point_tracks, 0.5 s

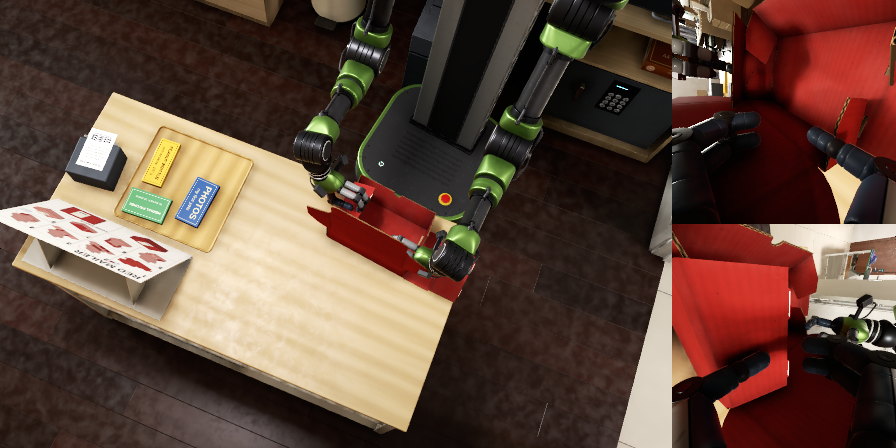R 57 -39 1765, 68 62 40, 55 -7 -83, 30, tips 0 -22 128, 12 25 130, -12 25 130. L 155 66 1756, -68 -23 70, 55 47 69, 45, tips 0 32 130, 12 -30 130, -12 -30 130. Base. Camera 2548, 1 -32 -95
0: (325.5, 178.4, 1.718)
1: (351.5, 209.0, 1.786)
2: (362.5, 207.3, 1.745)
3: (0.000, -0.022, 0.128)
4: (0.012, 0.025, 0.130)
5: (-0.012, 0.025, 0.130)
10: (430.8, 261.2, 1.672)
11: (401.1, 254.1, 1.779)
12: (388.7, 243.0, 1.734)
13: (0.000, 0.032, 0.130)
14: (0.012, -0.030, 0.130)
15: (-0.012, -0.030, 0.130)
base: (0.000, 0.000, 0.000)

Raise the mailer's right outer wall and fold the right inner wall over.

0: (311.7, 176.3, 1.754)
1: (338.2, 206.5, 1.821)
2: (349.1, 204.3, 1.776)
3: (0.000, -0.028, 0.131)
4: (0.012, 0.023, 0.131)
5: (-0.012, 0.023, 0.131)
10: (430.4, 262.0, 1.685)
11: (401.3, 254.7, 1.794)
12: (387.2, 242.1, 1.739)
13: (0.000, 0.044, 0.133)
14: (0.012, -0.031, 0.130)
15: (-0.012, -0.031, 0.130)
base: (0.000, 0.000, -0.001)
